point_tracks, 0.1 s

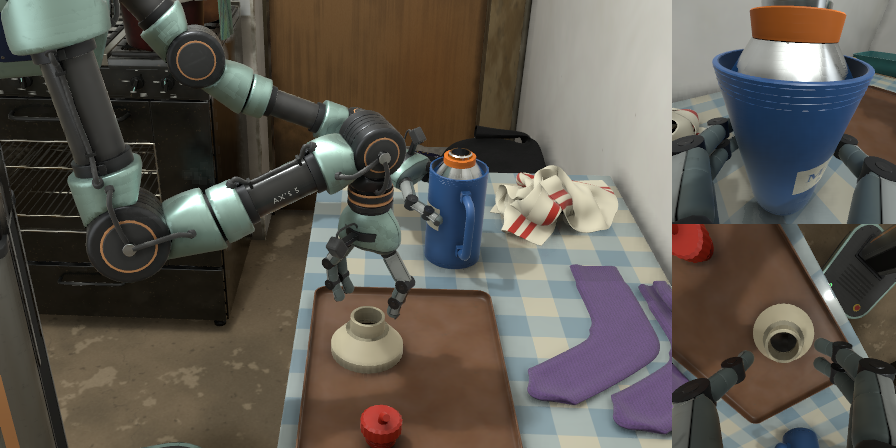R 45 103 1113, 0 87 50, -81 -29 50, 66, tips 0 -42 145, 12 41 147, -12 41 146. L 201 -30 1350, 69 59 -42, -69 36 -63, 89, tips 0 55 146, 12 -50 147, -12 -50 147. Base. Camera 741, 0 -87 -50
0: (368.8, 222.2, 1.053)
1: (393.0, 307.1, 1.091)
2: (342.0, 286.4, 1.135)
3: (0.000, -0.042, 0.145)
4: (0.012, 0.041, 0.147)
5: (-0.012, 0.041, 0.146)
10: (402.2, 166.0, 1.400)
11: (434.2, 216.7, 1.316)
12: (472.2, 194.3, 1.384)
13: (0.000, 0.055, 0.146)
14: (0.012, -0.050, 0.147)
15: (-0.012, -0.050, 0.147)
base: (0.000, 0.000, 0.000)

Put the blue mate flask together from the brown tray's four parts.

0: (368.8, 227.1, 1.056)
1: (393.0, 311.5, 1.094)
2: (342.0, 290.7, 1.138)
3: (0.000, -0.043, 0.145)
10: (402.1, 166.1, 1.401)
11: (436.8, 215.1, 1.321)
12: (469.6, 196.0, 1.379)
13: (0.000, 0.023, 0.143)
14: (0.012, -0.024, 0.144)
15: (-0.012, -0.023, 0.144)
